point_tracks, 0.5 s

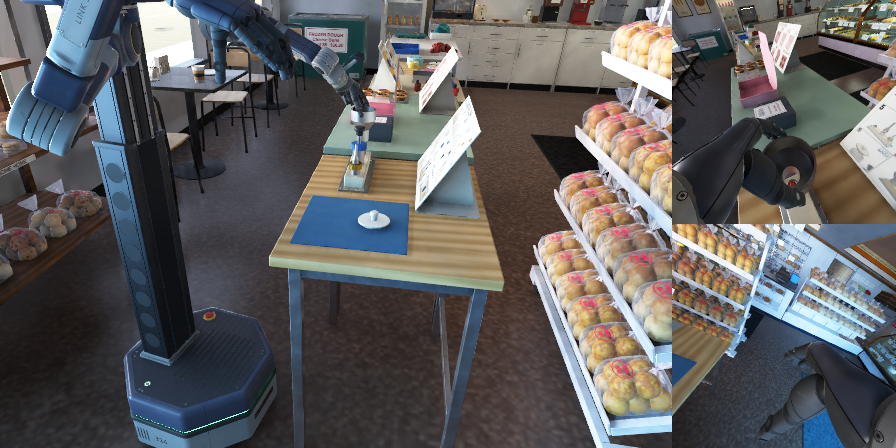R -124 -230 698, 21 78 59, 95 -2 -31, 96, tips 15 -12 123, 21 106 124, 4 106 125, -13 107 122, -28 104 102. L 95 -403 1629, 45 83 34, -21 47 -86, 83, tips 15 2 125, 24 -96 125, 6 -96 125, -10 -42 56, -22 -41 51. Base. Camera 1460, 2 -88 -48
0: (225.2, -15.2, 0.627)
1: (219.5, 75.5, 0.716)
2: (288.3, 65.9, 0.680)
3: (0.015, -0.012, 0.123)
4: (0.021, 0.106, 0.124)
5: (0.004, 0.106, 0.125)
6: (-0.013, 0.107, 0.122)
7: (-0.028, 0.104, 0.102)
10: (347.1, 77.0, 1.588)
11: (359.6, 112.6, 1.585)
12: (364.2, 105.2, 1.673)
13: (0.015, 0.002, 0.125)
14: (0.024, -0.096, 0.125)
15: (0.006, -0.096, 0.125)
16: (-0.010, -0.042, 0.056)
17: (-0.022, -0.041, 0.051)
base: (0.000, 0.000, 0.000)

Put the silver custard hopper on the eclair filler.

0: (224.8, -15.2, 0.627)
1: (219.2, 75.5, 0.716)
2: (288.0, 65.8, 0.680)
10: (346.9, 80.3, 1.592)
11: (360.3, 115.1, 1.596)
12: (363.3, 108.6, 1.672)
13: (0.017, -0.028, 0.125)
14: (0.023, -0.080, 0.126)
15: (0.006, -0.081, 0.124)
16: (-0.011, -0.043, 0.056)
17: (-0.021, -0.041, 0.052)
